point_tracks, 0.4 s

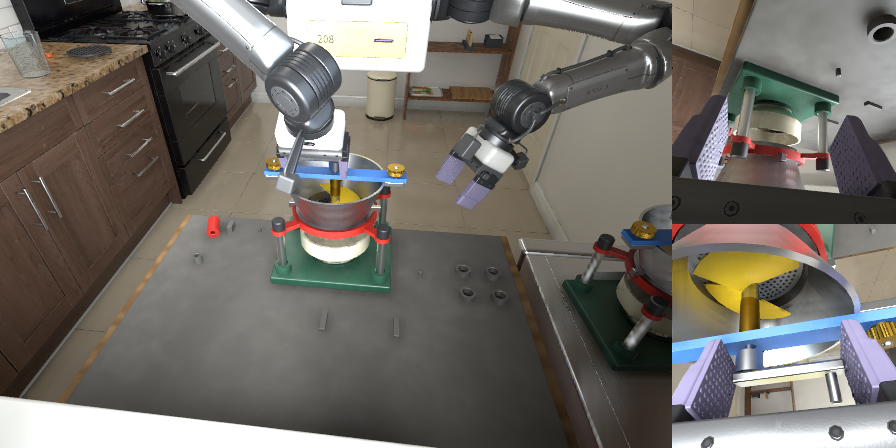R -32 -99 660, 5 45 89, -99 -7 9, 80. L 225 -68 755, -49 75 45, 20 59 -78, 80. Base. Camera 549, 0 -79 -61
0: (307.3, 111.6, 0.553)
1: (345.7, 164.2, 0.655)
2: (285.3, 160.6, 0.664)
10: (498.1, 132.3, 0.701)
11: (467.2, 201.4, 0.716)
12: (444.4, 173.4, 0.794)
base: (0.000, 0.000, 0.000)

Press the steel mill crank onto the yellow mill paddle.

0: (307.3, 112.3, 0.553)
1: (349.4, 164.8, 0.655)
2: (281.8, 160.8, 0.665)
10: (498.1, 132.3, 0.701)
11: (467.3, 201.4, 0.716)
12: (444.4, 173.5, 0.794)
